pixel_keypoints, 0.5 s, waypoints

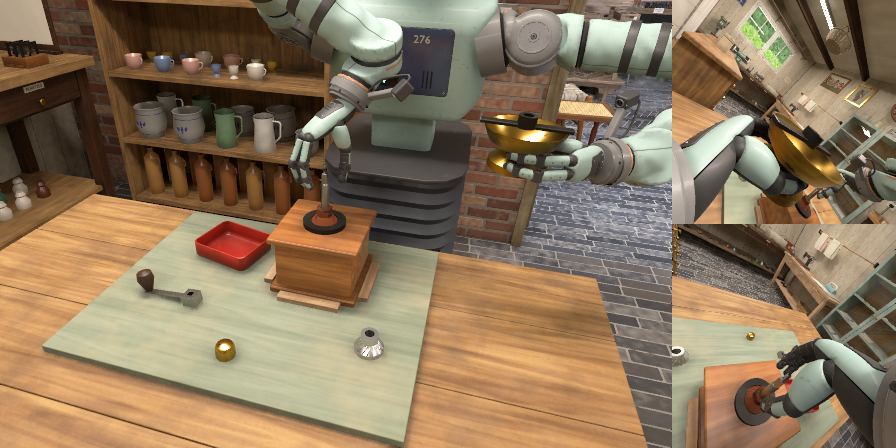R -16 -68 702, 5 93 36, -91 19 -36, 42, tips 13 12 105, 21 66 106, 5 66 106. L 238 -96 622, -93 -23 28, 36 -47 81, 48, tips 13 -11 104, 16 -68 105, 4 -73 105. Base. Camera 488, 2 -86 -51

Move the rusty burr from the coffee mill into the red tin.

R483359538507468536468481536t500499500i500500500m500500500 L777414499679379491677400510t502479496i503511499m499510499 B500500500
